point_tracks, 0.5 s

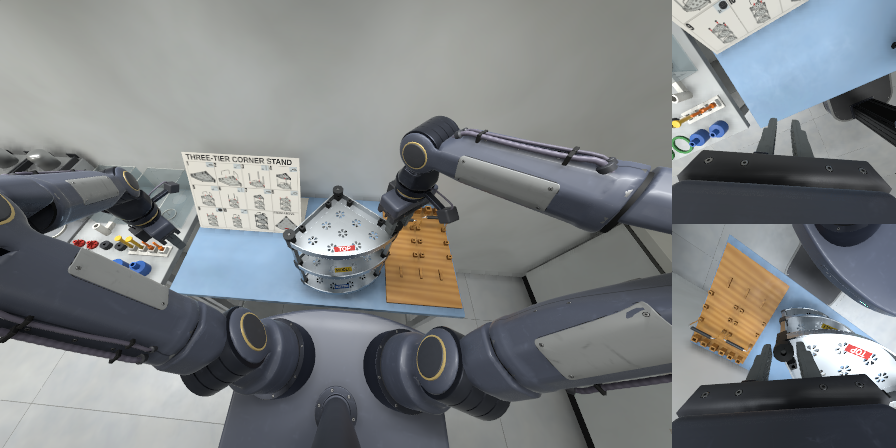R 145 2 532, 0 55 83, -84 46 -30, 35. L -447 51 630, 0 55 84, 82 48 -31, 20. Base. Camera 784, 0 -55 -83
0: (410.0, 189.6, 0.432)
1: (404.5, 218.6, 0.540)
2: (387.1, 229.2, 0.523)
10: (146.1, 216.6, 0.529)
11: (180.3, 244.6, 0.623)
12: (171.9, 237.5, 0.636)
base: (0.000, 0.000, 0.000)

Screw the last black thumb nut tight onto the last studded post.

0: (410.3, 189.1, 0.431)
1: (399.0, 221.2, 0.534)
2: (393.5, 225.8, 0.527)
10: (146.0, 216.5, 0.529)
11: (180.3, 244.6, 0.623)
12: (171.9, 237.5, 0.636)
